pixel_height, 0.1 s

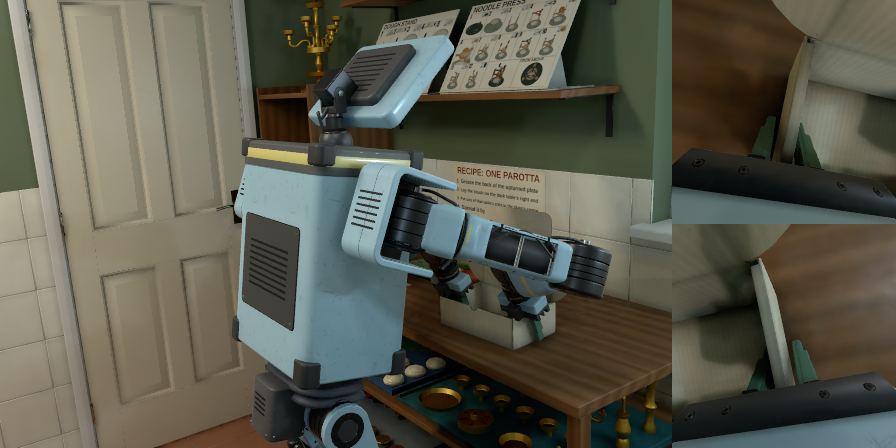R 447 629 1468, 33 92 22, 58 -1 -82, 25. L 310 628 1664, 34 91 23, 57 0 -82, 24. Base. Camera 650, -1 21 98, 100 7 0

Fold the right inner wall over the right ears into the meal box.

R533332022502500496500 L462307024503500498500 B500500500
